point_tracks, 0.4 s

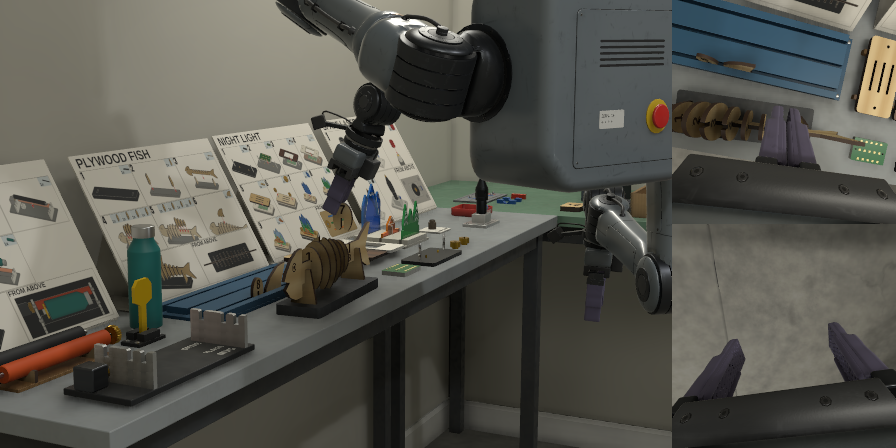R 500 160 2153, -4 97 24, 28 -22 93, 94. L -5 -34 2049, -39 86 33, 43 -15 89, 5. Base. Camera 1321, -1 -99 -16
0: (598.9, 246.0, 2.125)
1: (591.2, 314.6, 2.100)
2: (595.0, 297.6, 2.206)
10: (357.7, 147.1, 2.009)
11: (335.1, 203.7, 2.060)
12: (329.2, 205.6, 2.037)
base: (0.000, 0.000, 0.000)

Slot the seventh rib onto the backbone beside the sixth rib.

0: (598.8, 246.0, 2.124)
1: (591.0, 314.6, 2.099)
2: (594.8, 297.6, 2.206)
10: (358.6, 160.0, 2.013)
11: (334.9, 216.5, 2.061)
12: (330.5, 218.2, 2.042)
